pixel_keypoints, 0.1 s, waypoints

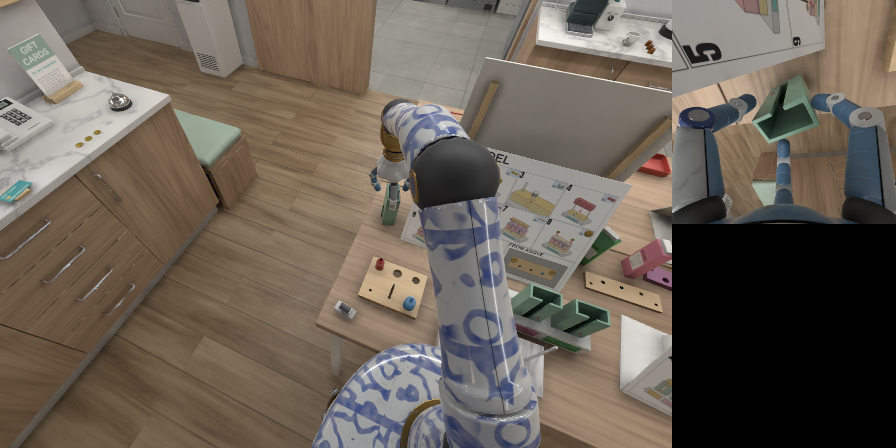R 156 -86 831, 10 54 83, -90 40 -16, 71, tips 0 -44 146, 38 22 147, -38 22 147. Base. Camera 731, 0 -58 -81

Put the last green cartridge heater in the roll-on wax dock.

R557407500568445499541461501t500507500i500501500m506497500 B500500500
